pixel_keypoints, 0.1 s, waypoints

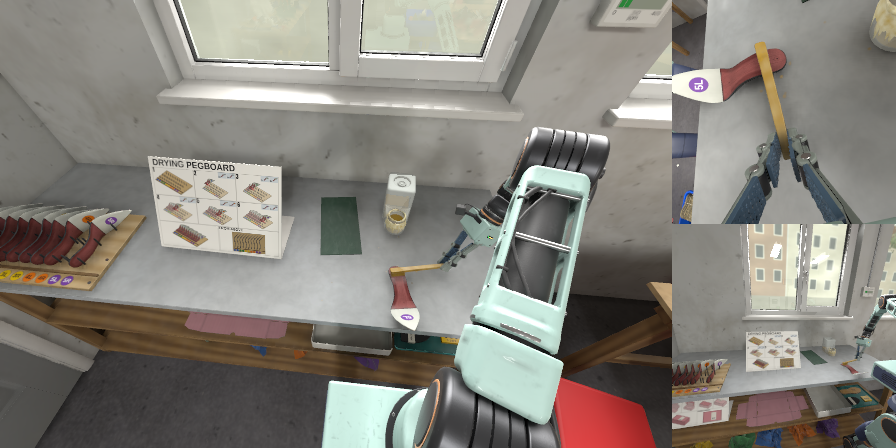R 338 120 844, -44 74 51, -7 -60 80, 13. Base. Head 6 49. Camera 762, 0 -66 -75

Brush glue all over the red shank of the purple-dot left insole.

R633510517607554523605546513 B500500500 E499500
